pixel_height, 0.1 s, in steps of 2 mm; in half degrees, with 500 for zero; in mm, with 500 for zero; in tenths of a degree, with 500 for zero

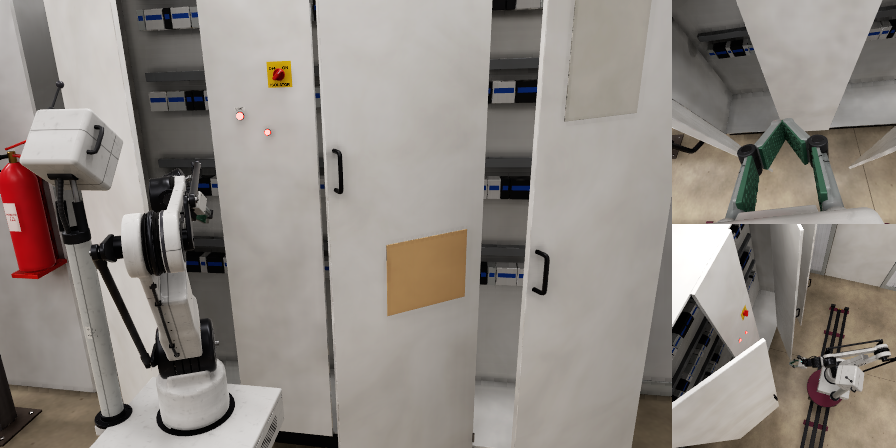R -425 480 1566, 9 62 78, 99 0 -11, 0. Base. Camera 1695, -1 31 95, 100 4 0

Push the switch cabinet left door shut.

R204218607500500500500 B500557501
